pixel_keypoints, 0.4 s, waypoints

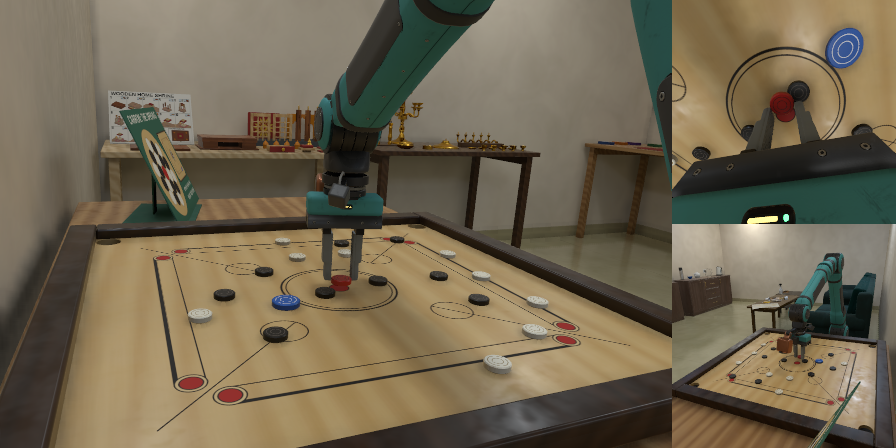R 7 73 792, -5 97 22, -99 -2 -13, 30. Base. Camera 289, 5 -97 -23

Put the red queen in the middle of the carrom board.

R506455536517565536489565537 B500500500
